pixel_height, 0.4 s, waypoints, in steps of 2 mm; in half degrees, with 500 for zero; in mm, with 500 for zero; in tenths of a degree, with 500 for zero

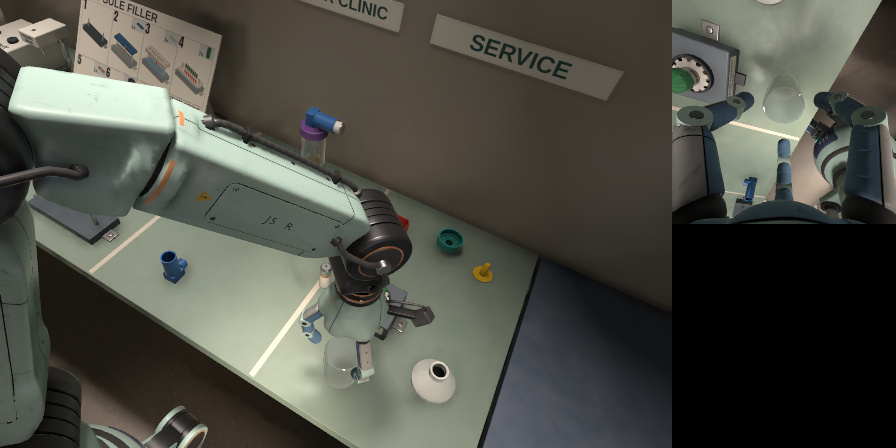R 63 599 298, 0 100 0, -66 0 -75, 76, tips 0 -46 146, 40 23 146, -39 23 147. Base. Camera 1526, 6 75 66, 100 -8 0

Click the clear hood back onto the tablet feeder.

R342358436500500500498t500501501i499499501m500500500 B500500500
